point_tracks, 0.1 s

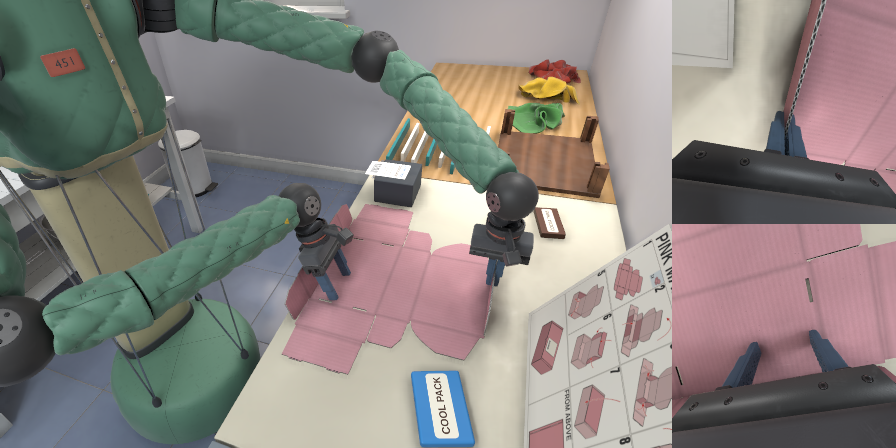R 6 129 954, 38 81 45, -36 58 -73, 68. L 331 115 908, 6 79 61, -93 -18 32, 2. Base. Camera 699, -6 -79 -61
0: (316.0, 238.6, 0.900)
1: (344.6, 268.2, 0.986)
2: (330.4, 295.5, 0.922)
10: (502.1, 233.4, 0.835)
11: (486.5, 276.6, 0.912)
12: (497.5, 278.8, 0.905)
base: (0.000, 0.000, 0.000)

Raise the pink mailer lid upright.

0: (316.0, 240.5, 0.903)
1: (344.1, 270.1, 0.990)
2: (330.0, 297.2, 0.925)
10: (502.0, 224.8, 0.825)
11: (487.1, 269.4, 0.901)
12: (497.2, 271.4, 0.894)
